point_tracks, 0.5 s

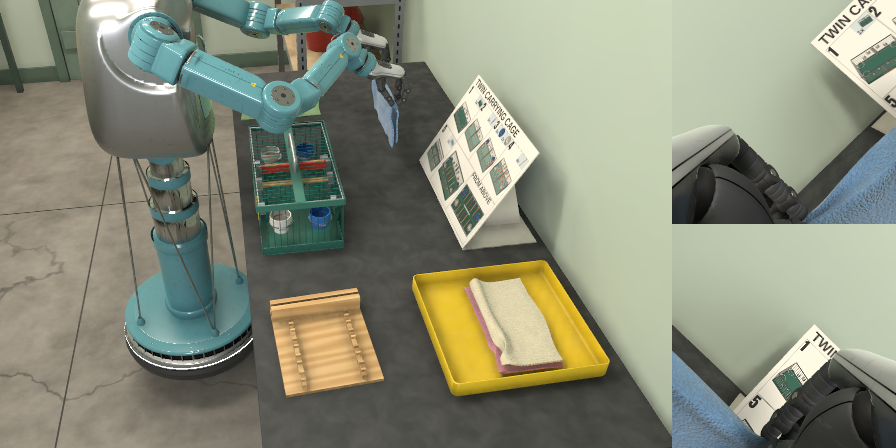R 163 -336 1835, 24 75 62, 95 -31 0, 0, tips 15 35 125, 21 50 126, 4 51 124. L 132 -451 1989, 24 76 61, -96 27 5, 0, tips 16 -33 124, 21 -48 125, 5 -46 125. Base. Camera 1855, -1 -80 -60
0: (386.5, 60.0, 1.760)
1: (391.4, 100.6, 1.835)
2: (398.5, 98.3, 1.835)
3: (0.015, 0.035, 0.125)
4: (0.021, 0.050, 0.126)
5: (0.004, 0.051, 0.124)
10: (371.2, 32.1, 1.916)
11: (376.4, 70.9, 1.990)
12: (383.0, 69.0, 1.989)
13: (0.016, -0.033, 0.124)
14: (0.021, -0.048, 0.125)
15: (0.005, -0.046, 0.125)
base: (0.000, 0.000, 0.000)

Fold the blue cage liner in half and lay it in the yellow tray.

0: (386.4, 60.2, 1.759)
1: (391.4, 100.8, 1.834)
2: (398.4, 98.6, 1.834)
3: (0.020, 0.073, 0.106)
4: (0.018, 0.025, 0.113)
5: (0.005, 0.042, 0.119)
10: (371.2, 32.2, 1.916)
11: (376.5, 70.9, 1.990)
12: (383.1, 69.0, 1.989)
13: (0.019, -0.067, 0.108)
14: (0.018, -0.024, 0.112)
15: (0.005, -0.036, 0.118)
base: (-0.001, -0.161, 0.000)
